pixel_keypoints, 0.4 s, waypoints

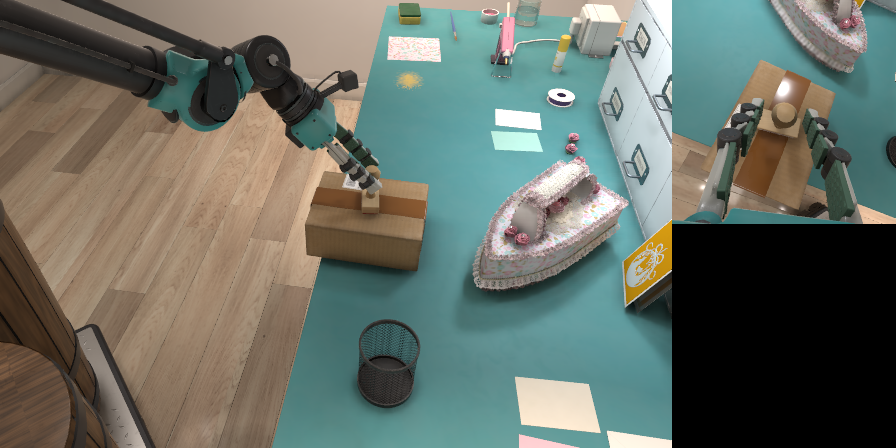R 54 -88 904, 65 54 53, 3 69 -73, 50. Camera 708, 0 -73 -69

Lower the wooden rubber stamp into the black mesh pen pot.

R491345493531399501534440497
